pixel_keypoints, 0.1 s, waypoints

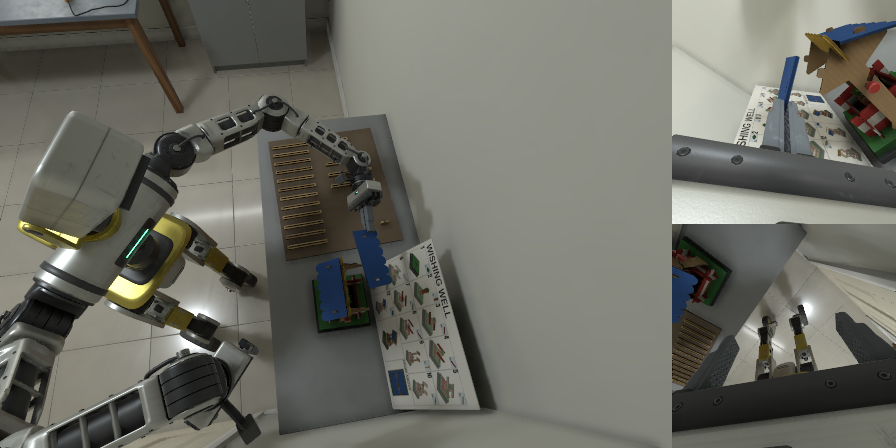R -185 280 605, -4 40 92, -50 78 -37, 110. L 91 13 931, 11 93 -36, -47 37 80, 3. Base. Camera 1123, 4 -40 -92

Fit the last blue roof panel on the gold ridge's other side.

R377735499418683500373786499 L529482507529540490532537498 B500500500
